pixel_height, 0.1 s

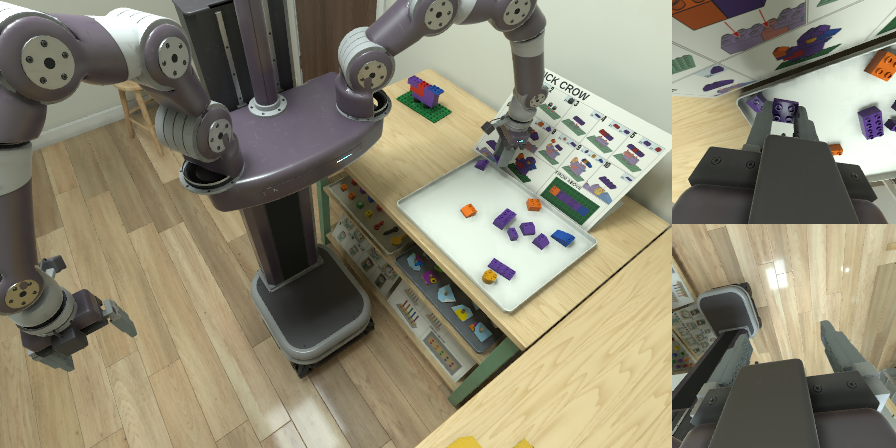R -418 630 220, 0 100 0, -83 0 -55, 94. L 480 789 830, 0 100 0, 6 0 -100, 31. Base. Camera 866, -1 80 60, 100 2 0

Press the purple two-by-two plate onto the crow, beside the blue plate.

R098343236500500500500 L493140108501512501469 B500500500
